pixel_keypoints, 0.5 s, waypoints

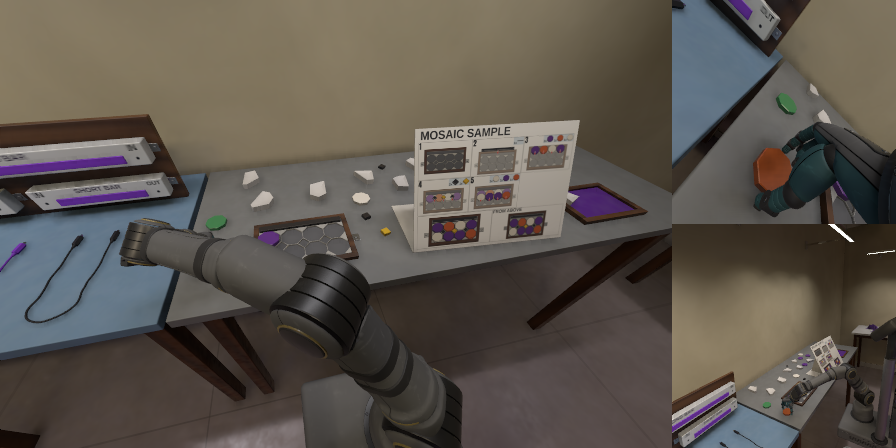R -306 90 594, 0 72 69, 3 -69 72, 40, tips 13 3 105, 13 74 105, 5 37 62. Base. Head -12 44. Camera 1344, 0 -72 -69

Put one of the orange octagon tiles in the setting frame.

R356503506372565518378546493t501514500i501484499m501500497 B500500500
